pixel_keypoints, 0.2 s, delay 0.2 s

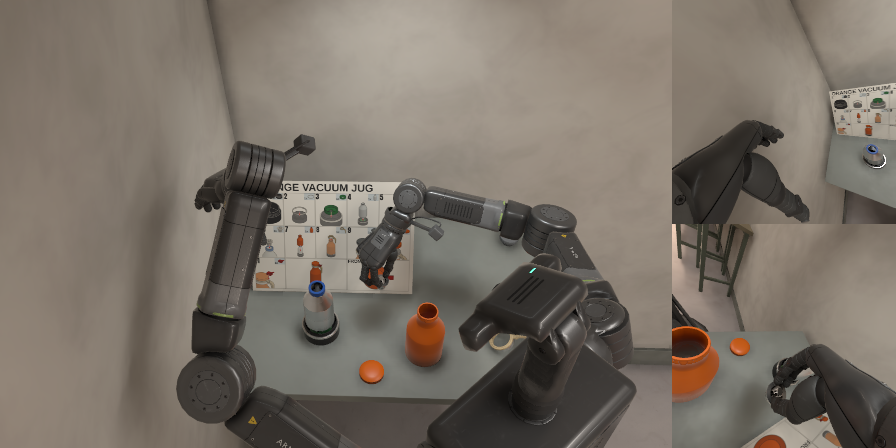R 103 128 1555, 4 67 74, -76 50 -41, 18, tips 14 27 125, 24 58 126, 7 63 126, -10 42 56, -22 42 51. L -160 -9 1111, 4 67 74, 65 55 -53, 96, tips 15 12 123, 21 -106 124, 4 -106 125, -13 -107 122, -28 -104 102. Base. Camera 1418, -4 -67 -74

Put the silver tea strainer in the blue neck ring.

R502520468507568468500576472t502517496i499493498m499492497r500500500l500500500 L394413500 B500500500
